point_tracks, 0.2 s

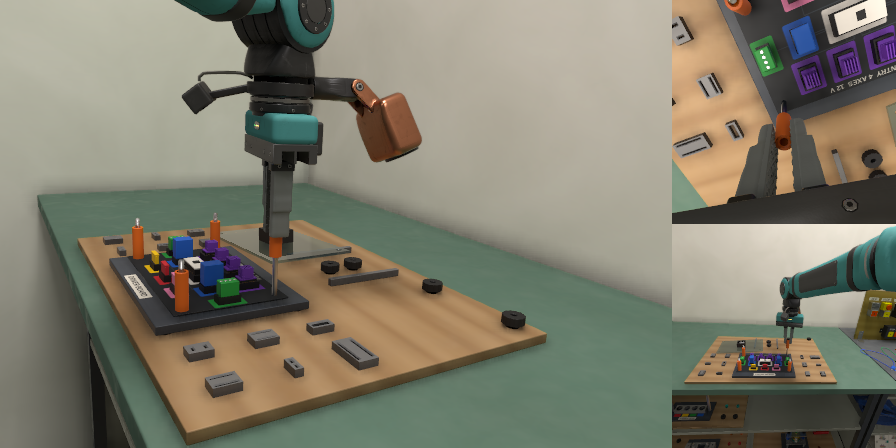R -66 0 613, -6 97 23, -40 -23 89, 13. Camera 256, 5 -97 -23
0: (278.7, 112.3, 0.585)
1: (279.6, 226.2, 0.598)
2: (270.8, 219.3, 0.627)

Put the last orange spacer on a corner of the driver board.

0: (277.9, 135.5, 0.591)
1: (278.4, 247.3, 0.606)
2: (270.7, 240.4, 0.631)
